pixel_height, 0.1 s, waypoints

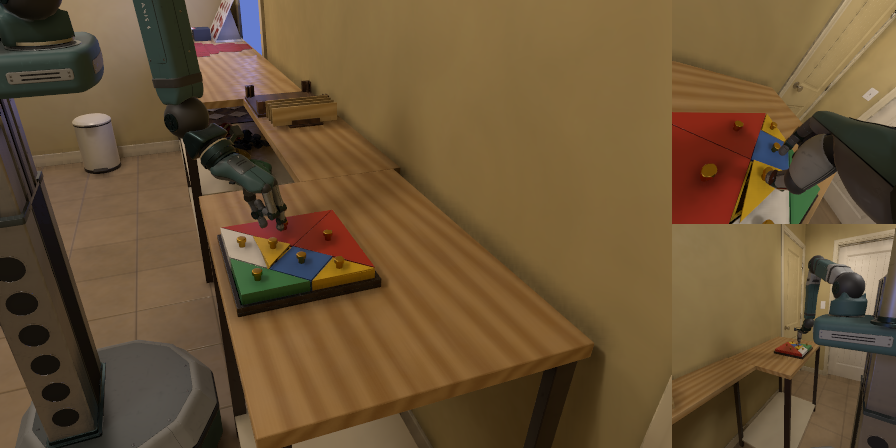R -121 436 800, 23 97 -2, 75 -19 -63, 16, tips 15 25 125, 15 69 125, 6 44 74. Base. Camera 532, 0 48 88, 100 1 0

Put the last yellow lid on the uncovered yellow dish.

R271231079514501523499i499500501m500500500 B500500500
